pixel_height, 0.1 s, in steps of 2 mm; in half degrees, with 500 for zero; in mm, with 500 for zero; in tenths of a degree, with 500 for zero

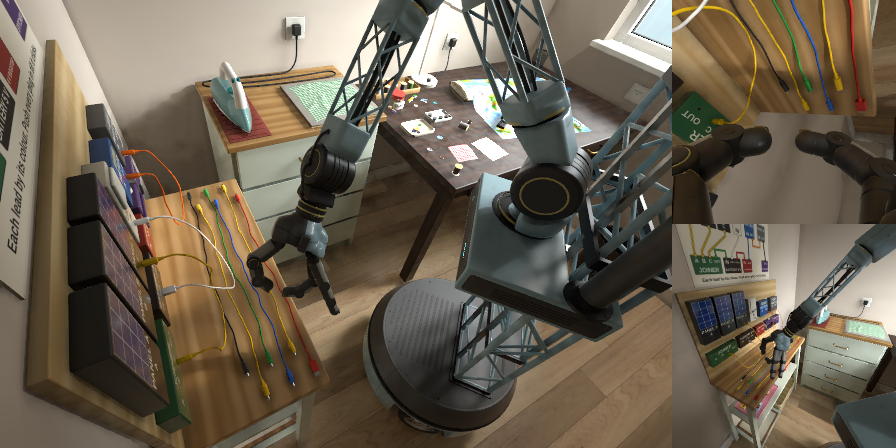R -63 625 349, -32 77 -56, 94 35 -6, 20, tips 0 -23 158, 30 124 157, 0 20 160, -30 125 157. Base. Camera 1519, 8 75 66, 99 -10 0

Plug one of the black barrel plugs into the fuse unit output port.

R278295442500493493499t500501500i500500500m500500500r500500500 B500500500
